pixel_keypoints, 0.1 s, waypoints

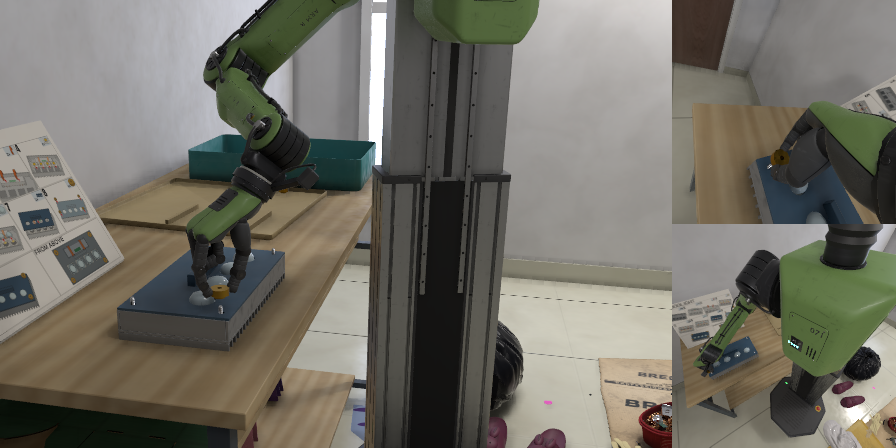R -165 88 994, -4 96 27, -82 12 -56, 12, tips 16 28 124, 15 65 125, 6 45 62, -10 43 55. Base. Camera 461, 2 -96 -28

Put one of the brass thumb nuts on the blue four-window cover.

R382476502390597499377601506t499508498i501492498m500500500r500499501 B500500500
